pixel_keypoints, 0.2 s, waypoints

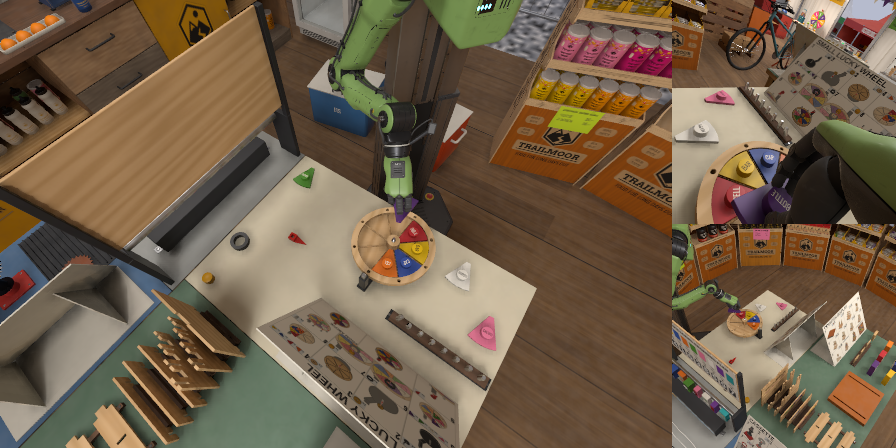R 179 -55 799, 18 51 84, -11 86 -50, 22, tips 15 25 124, 24 63 125, 6 63 125, -10 43 56. Base. Camera 849, -6 -46 -89

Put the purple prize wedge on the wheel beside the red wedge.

R565433530565468522565480531t500514496i499494498m500493498r500500500 B500500500
